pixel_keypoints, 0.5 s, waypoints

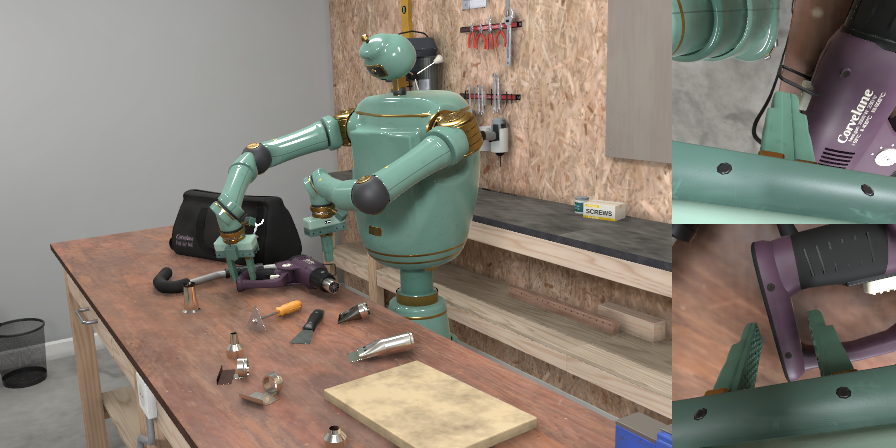R -257 148 2137, 17 89 41, 95 -5 -29, 42. L -20 93 2153, 12 96 24, -90 20 -38, 0. Base. Camera 613, -5 -98 -21

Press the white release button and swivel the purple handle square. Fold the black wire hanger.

R400529504406587501413586507 L485504502487567502493564502 B500500500
